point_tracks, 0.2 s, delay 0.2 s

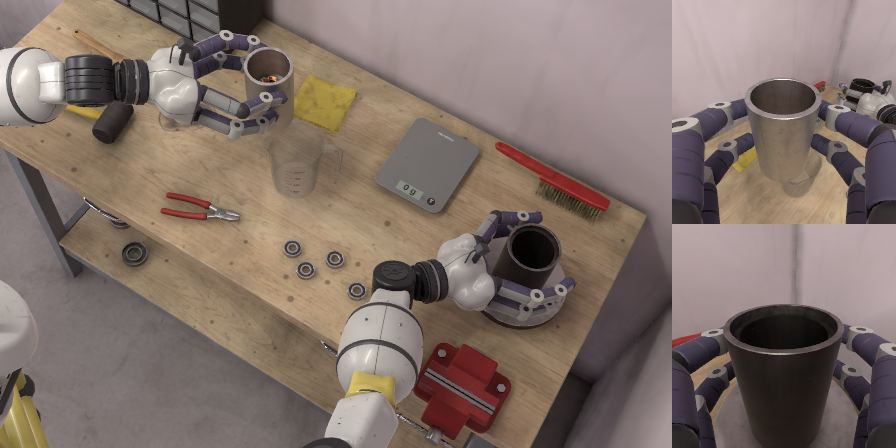R 425 69 1757, 94 -17 31, 30 84 -46, 130, tips 29 -78 234, 29 78 235, -29 77 234, -29 -78 234. L -138 -273 1684, 91 -4 40, 25 85 -47, 86, tips 29 54 234, 29 -58 234, -29 -58 234, -29 54 234. Camera 1636, 5 -49 -87
0: (490.6, 267.5, 1.721)
1: (527.3, 226.2, 1.792)
2: (557.3, 288.6, 1.723)
3: (0.029, -0.078, 0.234)
4: (0.029, 0.078, 0.235)
5: (-0.029, 0.077, 0.234)
6: (-0.029, -0.078, 0.234)
10: (205.3, 83.0, 1.635)
11: (270.4, 105.5, 1.659)
12: (259.2, 64.0, 1.708)
13: (0.029, 0.054, 0.234)
14: (0.029, -0.058, 0.234)
15: (-0.029, -0.058, 0.234)
16: (-0.029, 0.054, 0.234)

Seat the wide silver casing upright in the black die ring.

0: (465.5, 269.8, 1.687)
1: (503.3, 228.1, 1.760)
2: (533.1, 291.8, 1.692)
5: (-0.029, 0.078, 0.234)
6: (-0.029, -0.077, 0.235)
10: (231.6, 91.4, 1.618)
11: (296.0, 112.7, 1.640)
12: (287.8, 76.0, 1.683)
13: (0.030, 0.027, 0.227)
14: (0.029, -0.015, 0.223)
15: (-0.029, -0.015, 0.223)
16: (-0.029, 0.015, 0.224)
